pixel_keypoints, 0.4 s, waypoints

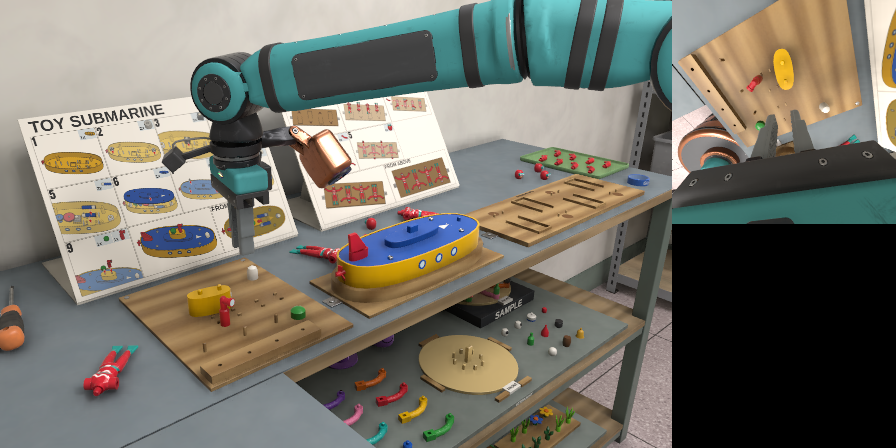R -136 27 884, 1 92 38, -48 -33 81, 20. Base. Camera 460, -1 -93 -38

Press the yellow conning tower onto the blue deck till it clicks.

R362441496373565495367550496 B500500500
